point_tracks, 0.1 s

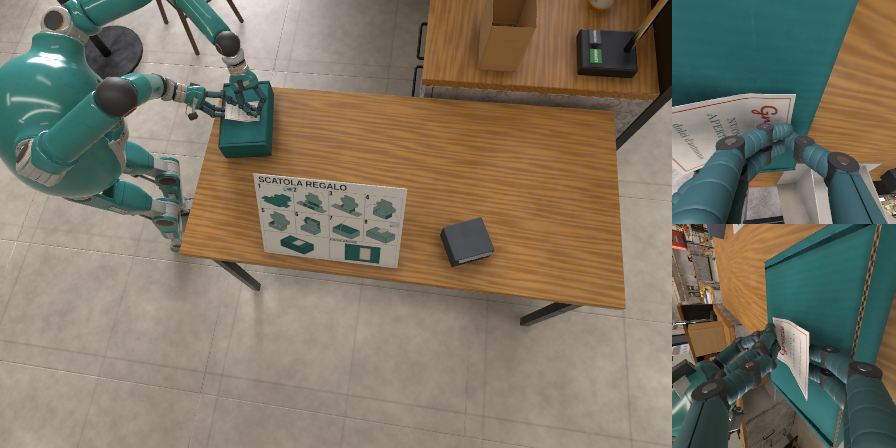R -348 -387 1484, 86 13 50, -51 33 79, 32, tips 0 -22 146, 12 28 147, -12 27 146. L -266 -375 1501, 23 67 70, 97 -13 -19, 0, tips 0 7 145, 12 1 141, -12 -3 146. Base. Camera 1364, -8 -33 -94
0: (192.1, 95.4, 1.425)
1: (231.8, 100.9, 1.463)
2: (226.6, 109.5, 1.505)
3: (0.000, -0.022, 0.146)
4: (0.012, 0.028, 0.147)
5: (-0.012, 0.027, 0.146)
10: (241.5, 77.8, 1.416)
11: (257.9, 109.7, 1.499)
12: (252.3, 110.8, 1.503)
13: (0.000, 0.007, 0.145)
14: (0.012, 0.001, 0.141)
15: (-0.012, -0.003, 0.146)
base: (0.000, 0.000, 0.000)

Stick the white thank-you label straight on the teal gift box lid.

0: (192.0, 95.4, 1.425)
1: (231.6, 101.1, 1.464)
2: (226.5, 109.5, 1.505)
4: (0.012, 0.027, 0.147)
5: (-0.012, 0.025, 0.146)
10: (242.3, 79.1, 1.425)
11: (258.3, 110.8, 1.508)
12: (252.6, 111.9, 1.511)
13: (0.000, 0.006, 0.144)
14: (0.012, -0.006, 0.146)
15: (-0.012, -0.002, 0.146)
